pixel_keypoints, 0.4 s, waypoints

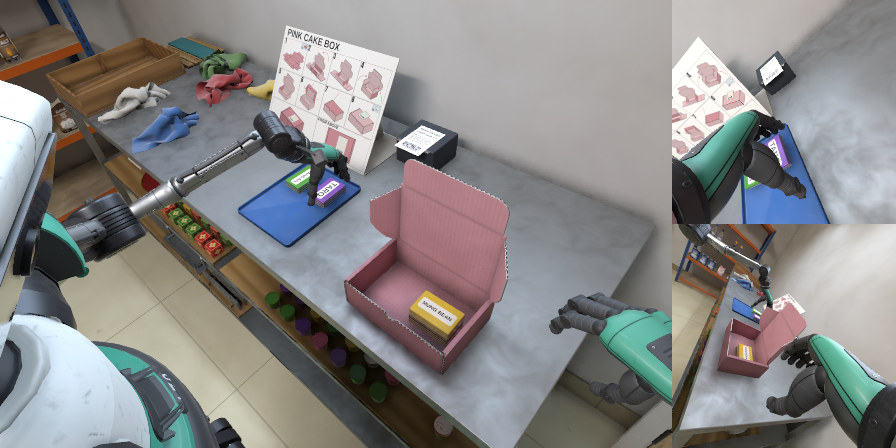R 293 158 502, -6 36 93, -38 -87 31, 62, tips 15 8 124, 21 85 125, 4 86 126, -12 86 121, -28 88 110. L -16 -82 944, 9 71 70, -69 55 -47, 93, tips 15 7 124, 21 -101 126, 4 -101 125, -13 -102 122, -27 -98 106. Base. Camera 1510, -10 -70 -71

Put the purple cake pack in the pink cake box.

R819682500763749499722644502t500500500i500500500m500500500r500500500l500499500 L482349567472430565503397558t500500500m500500500r500500500l499497498 B500500500
